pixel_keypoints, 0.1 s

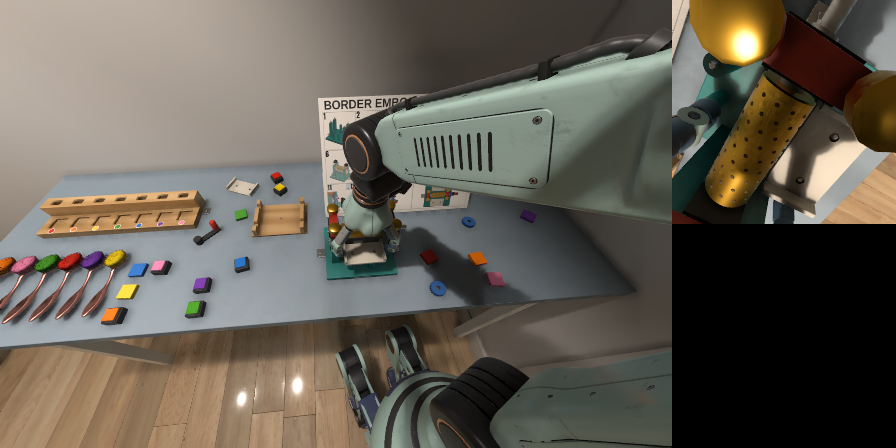R 58 33 497, 1 53 85, 9 84 -53, 97, tips 0 -58 147, 49 28 146, -48 27 146. Base. Camera 507, 0 -60 -80

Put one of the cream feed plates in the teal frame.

R531473502521491497529554508t500494500i467498497m532500497 B500500500
